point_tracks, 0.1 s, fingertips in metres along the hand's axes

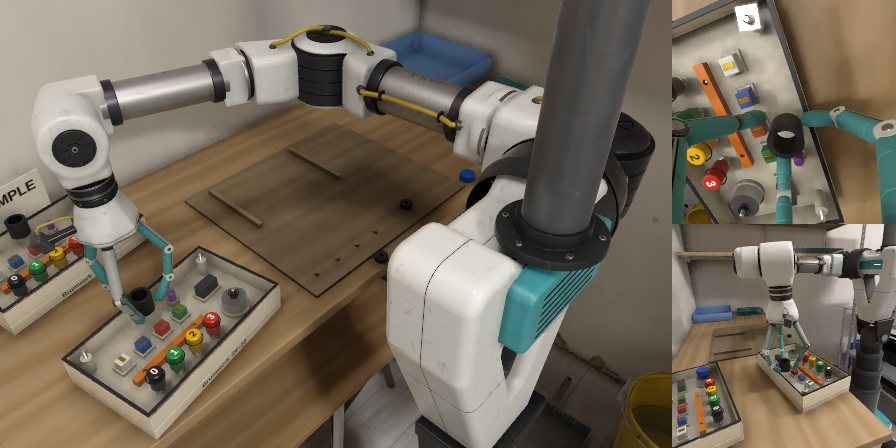R -292 120 858, 7 77 63, -15 -62 77, 40, tips 0 -27 200, 22 13 198, -24 14 199. Base. Camera 711, 0 -77 -64
0: (115.1, 242.8, 0.782)
1: (138.0, 317.8, 0.834)
2: (142.6, 288.5, 0.881)
3 thumb: (0.000, -0.027, 0.200)
4 index: (0.022, 0.013, 0.198)
5 middle: (-0.024, 0.014, 0.199)
base: (0.000, 0.000, 0.000)

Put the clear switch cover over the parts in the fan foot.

0: (113.5, 229.8, 0.770)
1: (136.7, 307.9, 0.821)
2: (141.7, 276.5, 0.871)
4 index: (0.028, 0.016, 0.200)
5 middle: (-0.023, 0.014, 0.199)
